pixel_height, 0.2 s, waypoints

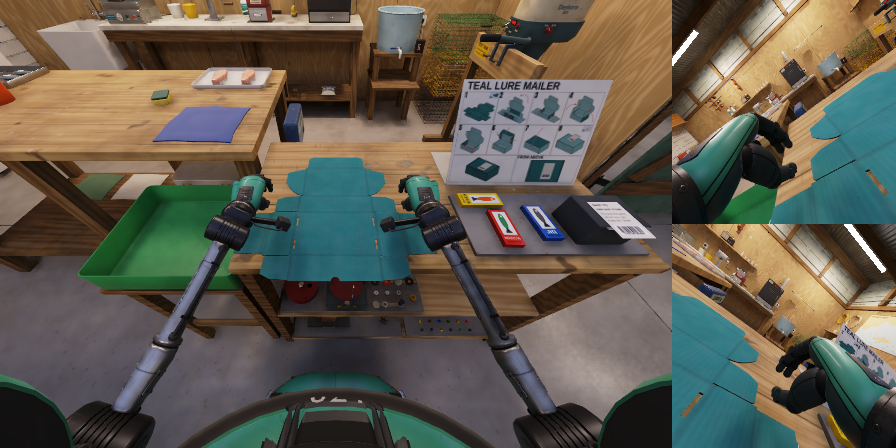R 193 437 462, 1 79 61, 0 -61 80, 21, tips 15 29 124, 23 65 125, 6 65 125, -10 40 66, -21 39 60. L -195 436 463, -1 79 61, 0 61 -79, 21, tips 15 -28 125, 24 -65 126, 6 -65 125, -10 -40 66, -21 -39 60. Base. Head 0 46. Camera 495, 0 77 64, 100 0 0

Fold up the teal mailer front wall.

R400203057501500500509t500494500i500507500m500506500r500500501l500500500 L271194058495510504508t500505500i500495500m500495501r500500500l500500500 B500500500
